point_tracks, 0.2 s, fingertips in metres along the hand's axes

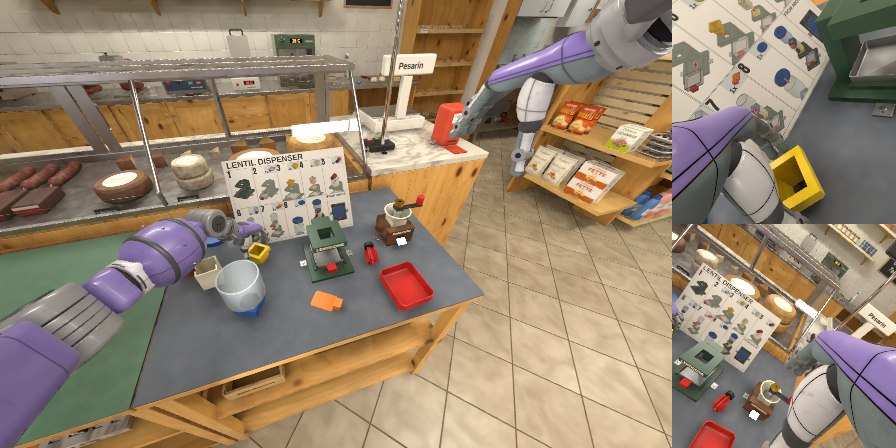R 220 -114 330, -4 69 72, -32 -69 65, 96, tips 15 -12 123, 21 106 124, 4 106 125, -13 107 122. L -258 85 730, 0 76 65, -35 61 -71, 73, tips 15 -3 124, 23 -91 125, 6 -91 125, -10 -40 66. Base. Head 0 41. Camera 596, 0 -75 -66
0: (541.0, 42.2, 0.244)
1: (517.8, 166.6, 0.293)
2: (457.5, 129.4, 0.368)
3 thumb: (0.015, -0.012, 0.123)
4 index: (0.021, 0.106, 0.124)
5 middle: (0.004, 0.106, 0.125)
6 ring: (-0.013, 0.107, 0.122)
10: (246.4, 221.0, 0.652)
11: (246.8, 259.5, 0.697)
12: (264.0, 239.7, 0.764)
13 thumb: (0.015, -0.003, 0.124)
14 index: (0.023, -0.091, 0.125)
15 middle: (0.006, -0.091, 0.125)
16 ring: (-0.010, -0.040, 0.066)
base: (0.000, 0.000, 0.000)
head: (-0.002, 0.721)

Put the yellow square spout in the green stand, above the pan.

0: (541.1, 42.3, 0.244)
1: (517.8, 166.6, 0.293)
2: (457.6, 129.4, 0.368)
10: (246.8, 221.7, 0.654)
11: (247.3, 260.0, 0.699)
12: (264.3, 240.3, 0.765)
13 thumb: (0.015, -0.005, 0.124)
14 index: (0.023, -0.089, 0.125)
15 middle: (0.006, -0.090, 0.125)
